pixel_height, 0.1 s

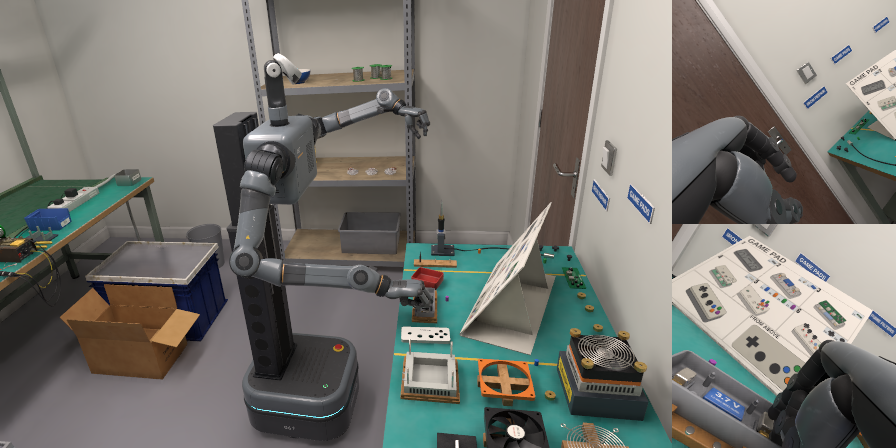R 200 869 1183, 51 86 -5, 84 -51 -20, 0, tips 23 43 81, 23 47 124, 6 44 75, -13 40 67. L 310 554 1937, 31 90 -30, -78 42 47, 7, tips 16 -29 124, 25 -63 125, 6 -44 75, -13 -40 67. Base. Camera 910, -3 44 90, 100 8 0

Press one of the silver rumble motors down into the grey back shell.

R425310028t501500500i500501500m500500500r500499501 L421133355500500500501t500500500i500501500m500500500r500500500 B500500500
